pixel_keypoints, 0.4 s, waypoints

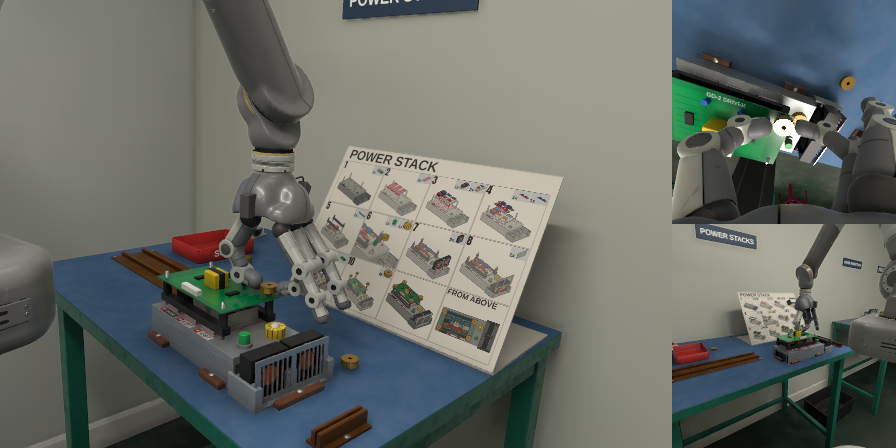R -98 97 791, -6 97 24, 88 16 -45, 28, tips 0 -27 157, 30 106 171, 0 24 159, -30 106 171. Base. Camera 391, 6 -97 -24

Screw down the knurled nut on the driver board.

R435478499415600473450595525t500500500i500518487m500501501r500517487 B500500500
